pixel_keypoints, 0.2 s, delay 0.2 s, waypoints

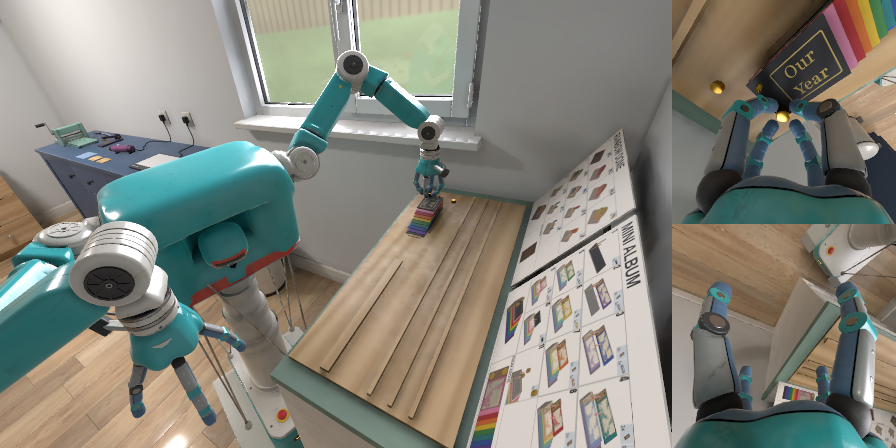R -205 216 452, 12 82 56, 79 -41 45, 126, tips 0 -73 123, 72 0 123, 0 72 123, -72 0 123. L 310 -108 1062, 12 82 56, -47 54 -70, 22, tips 0 18 123, 18 0 123, 0 -18 123, -18 0 123. Base. Camera 611, -13 -82 -56

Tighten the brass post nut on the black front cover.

R320642499303775501404678499 L592402502591455503590448500t500500500i500500500m500500500r500500500 B499500500
